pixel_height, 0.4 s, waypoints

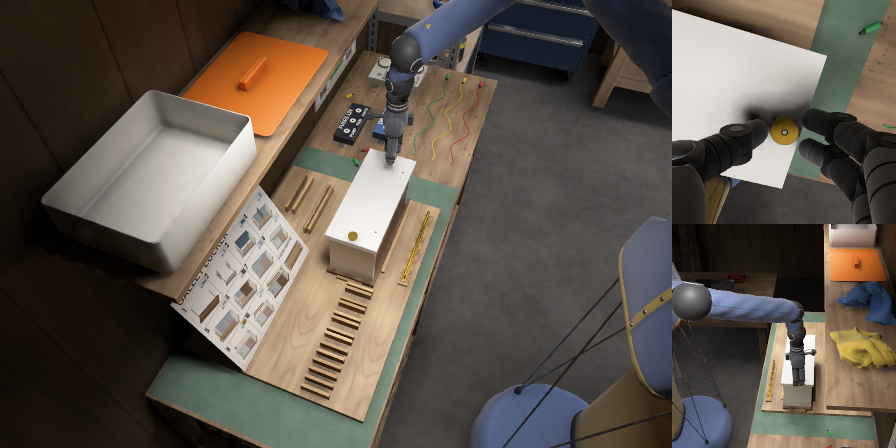R 161 1098 1113, 0 100 0, 18 0 98, 29, tips 0 -26 177, 15 25 178, -15 25 178. Base. Camera 1332, -1 79 61, 100 1 0

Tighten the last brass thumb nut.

R391153233500510501487t500504499i500492500m500492500 B500500500
